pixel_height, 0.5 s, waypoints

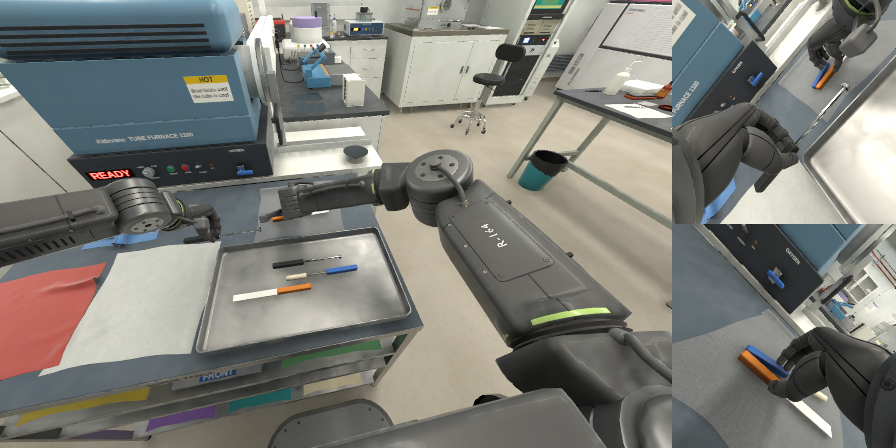R -145 475 507, -8 97 23, -31 -24 92, 22, tips 13 22 105, 18 57 105, 3 57 105, -10 57 102, -23 59 91. L -296 412 359, 0 100 0, 0 0 -100, 8, tips 13 -27 104, 17 -49 105, 4 -46 104, -11 -43 103, -23 -44 92. Base. Camera 503, 0 72 69, 100 0 0

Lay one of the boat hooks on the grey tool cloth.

R287210031488500497541t500479500i500521500m500521500r500520500l500520499 L213233091500500500492t498485495i500506498m499507497r500502499l500499500 B500500500
